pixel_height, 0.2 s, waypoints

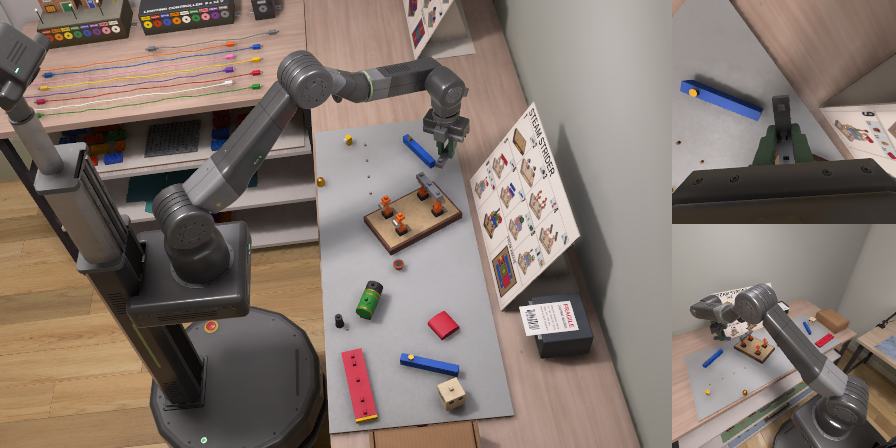R 125 1455 1400, 0 100 0, 87 0 -49, 19. Base. Camera 1548, -9 77 63, 99 12 0

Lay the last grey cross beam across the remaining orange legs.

R438146139500484501481 B500500500
